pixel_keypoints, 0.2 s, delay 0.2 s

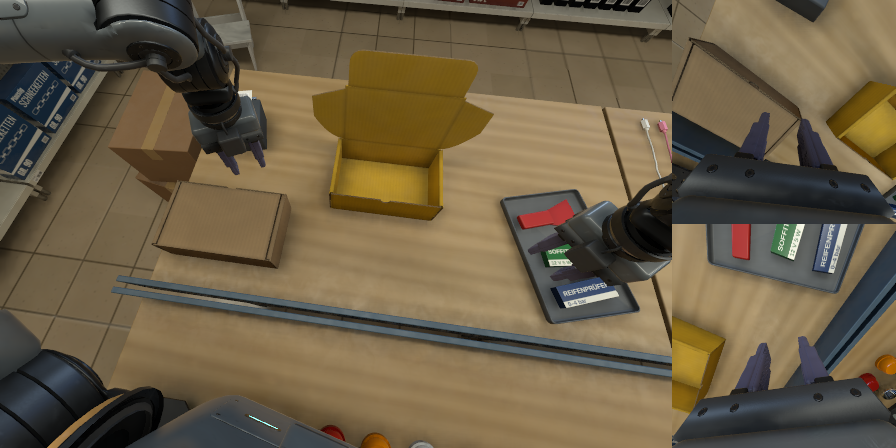R 356 59 434, 0 36 93, 50 81 -31, 40. L -170 -119 503, 1 37 93, 94 -31 12, 40. Base. Camera 1466, 0 -36 -93

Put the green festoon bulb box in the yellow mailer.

R808504594718502584750578557 L385335500 B500500500
